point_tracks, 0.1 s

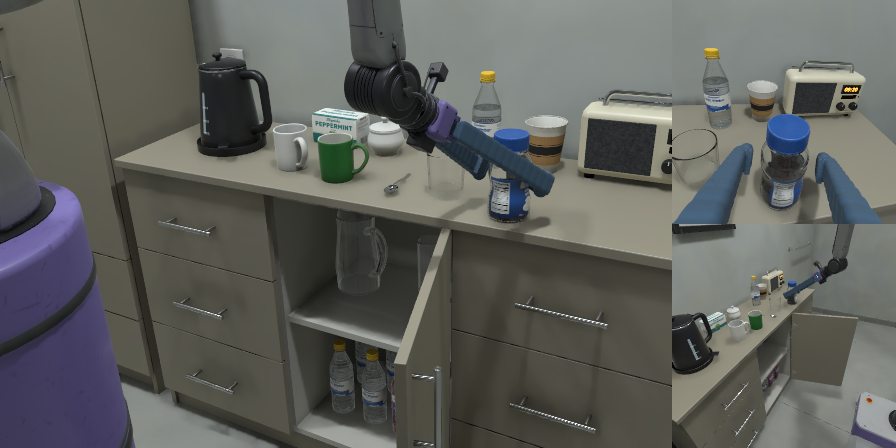R 326 -94 1351, 63 26 73, 68 27 -68, 112. Camera 1386, -6 -91 -42
0: (477.4, 152.0, 1.263)
1: (479.5, 165.6, 1.396)
2: (538.9, 181.3, 1.306)

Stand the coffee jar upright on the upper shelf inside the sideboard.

0: (477.5, 152.1, 1.263)
1: (488.0, 167.9, 1.383)
2: (529.4, 178.9, 1.320)
